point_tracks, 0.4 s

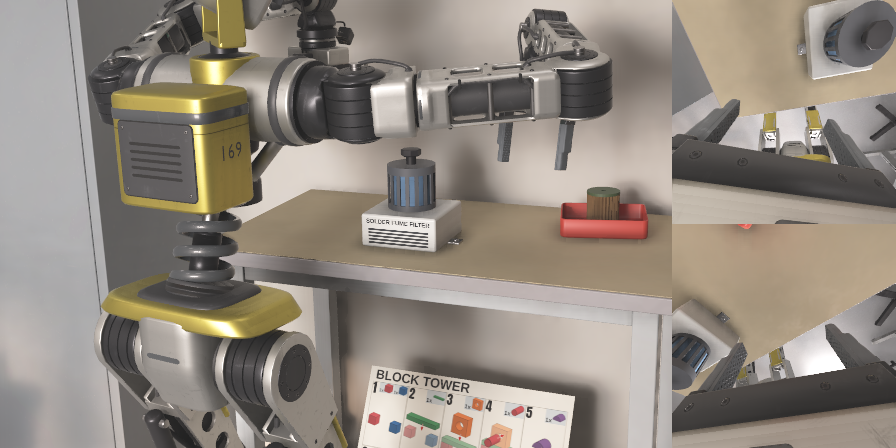R 320 -107 1655, -8 99 15, 68 17 -72, 104. L -26 -188 1773, 4 96 26, 66 17 -73, 110. Base. Camera 1373, -4 -96 -27
0: (539.2, 83.7, 1.637)
1: (500.7, 153.3, 1.699)
2: (562.5, 162.3, 1.611)
10: (316.7, 46.3, 1.741)
11: (344.6, 119.2, 1.725)
12: (296.5, 112.1, 1.821)
base: (0.000, 0.000, 0.000)

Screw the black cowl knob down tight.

done
